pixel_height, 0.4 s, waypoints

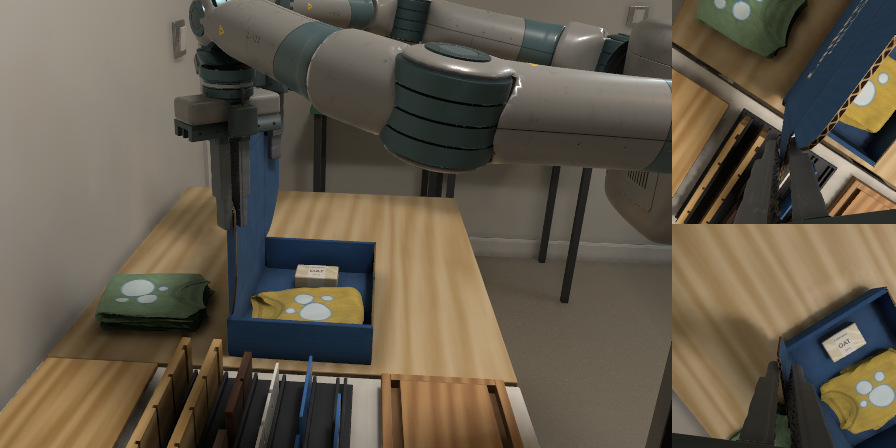R -112 323 1159, -1 100 1, 71 1 -70, 11. L -132 323 816, 0 100 0, 78 0 63, 11. Base. Camera 557, 1 37 93, 100 -3 0

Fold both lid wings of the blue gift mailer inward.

R273151233499537500499 L238214234500462500499 B500500500
